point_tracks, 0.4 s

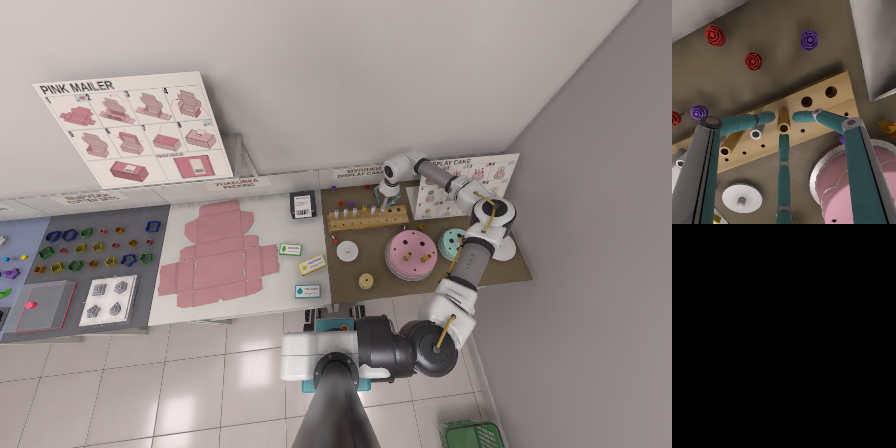R 221 -83 1158, 1 42 91, 68 66 -31, 28, tips 0 -21 200, 17 10 199, -17 10 199. Base. Camera 1101, 0 -42 -91
0: (386.8, 191.6, 1.049)
1: (378.3, 202.0, 1.166)
2: (385.9, 208.5, 1.151)
3: (0.000, -0.021, 0.200)
4: (0.017, 0.010, 0.199)
5: (-0.017, 0.010, 0.199)
base: (0.000, 0.000, 0.000)

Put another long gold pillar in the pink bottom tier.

0: (386.7, 191.7, 1.050)
1: (379.0, 202.7, 1.165)
2: (385.1, 207.9, 1.153)
3: (0.000, -0.018, 0.200)
4: (0.016, 0.009, 0.199)
5: (-0.015, 0.009, 0.199)
